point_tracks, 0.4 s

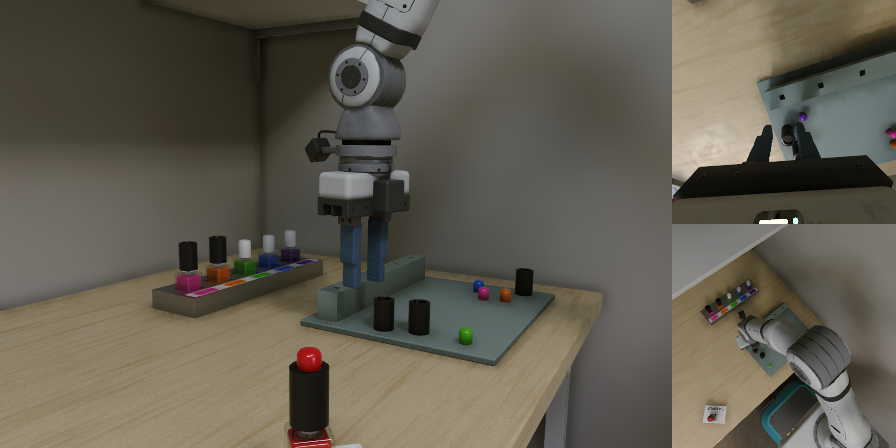R 33 59 679, -1 99 15, 69 -10 72, 32. Camera 225, 1 -99 -14
0: (364.9, 171.2, 0.661)
1: (348.1, 276.7, 0.660)
2: (377.2, 269.6, 0.698)

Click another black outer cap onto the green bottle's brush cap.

0: (385.2, 178.4, 0.647)
1: (369.0, 286.5, 0.645)
2: (397.0, 278.6, 0.683)
